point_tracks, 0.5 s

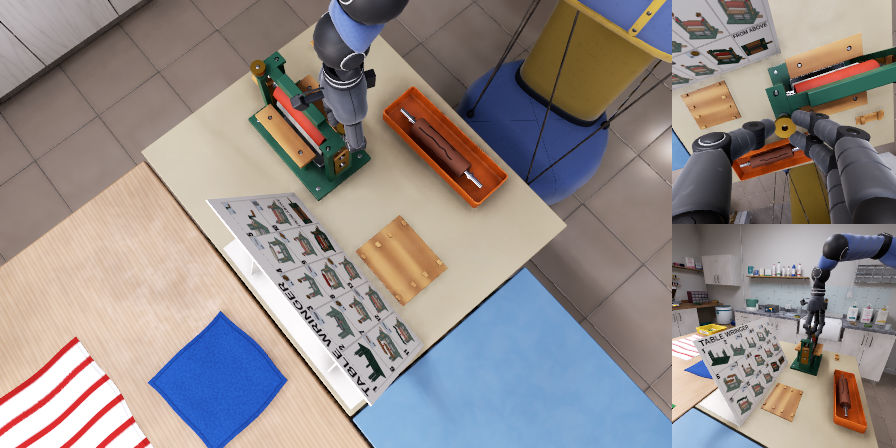R 17 -177 960, 3 25 97, -32 -92 25, 19, tips 0 -23 176, 15 19 178, -15 18 178. Base. Camera 1107, -3 -25 -97
0: (343.2, 91.6, 0.843)
1: (347.9, 133.6, 0.955)
2: (341.1, 114.8, 0.964)
3: (0.000, -0.023, 0.176)
4: (0.015, 0.019, 0.178)
5: (-0.015, 0.018, 0.178)
base: (0.000, 0.000, 0.000)

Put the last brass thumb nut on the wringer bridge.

0: (343.3, 95.0, 0.855)
1: (346.6, 132.5, 0.968)
2: (342.5, 121.1, 0.974)
3: (0.000, -0.010, 0.172)
4: (0.015, 0.010, 0.175)
5: (-0.015, 0.008, 0.175)
